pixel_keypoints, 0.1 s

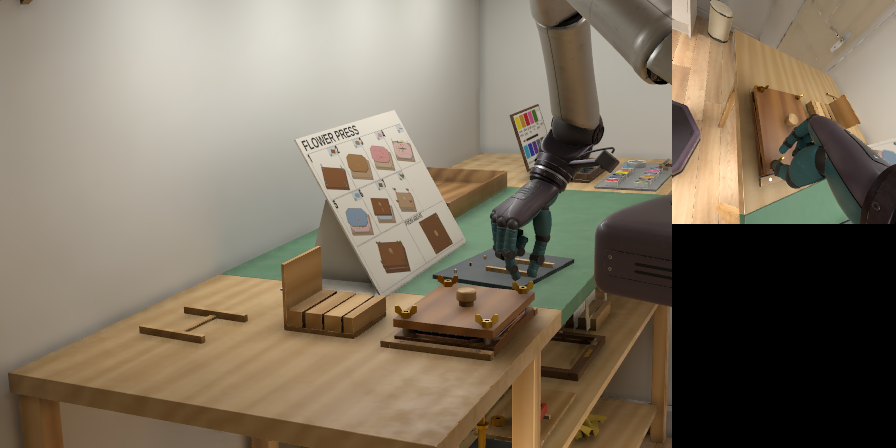R 287 70 1591, 4 98 21, -89 13 -44, 5, tips 15 33 124, 15 62 125, 6 44 74, -10 40 66, -21 39 59. Base. Camera 505, -4 -98 -22

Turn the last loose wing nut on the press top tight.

R686462505687573511679578504t500500500i499500500m500500500r500500500l500500500 B500500500
